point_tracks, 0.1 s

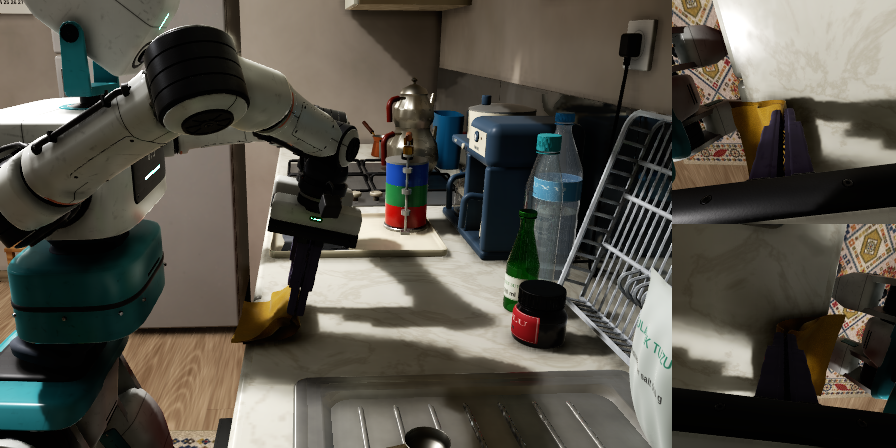R -60 124 940, -21 92 34, -98 -20 -7, 2. L -67 92 1047, -20 95 24, 98 19 8, 3. Base. Camera 446, 0 -96 -29
0: (311.3, 232.4, 0.899)
1: (302.9, 305.4, 0.940)
2: (288.5, 302.6, 0.939)
10: (308.9, 209.6, 1.019)
11: (302.2, 278.1, 1.048)
12: (288.8, 275.7, 1.046)
base: (0.000, 0.000, 0.000)

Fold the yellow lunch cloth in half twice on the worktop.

0: (320.7, 235.9, 0.901)
1: (311.6, 308.6, 0.942)
2: (296.1, 305.5, 0.940)
10: (317.7, 212.8, 1.020)
11: (310.5, 281.1, 1.050)
12: (295.9, 278.3, 1.048)
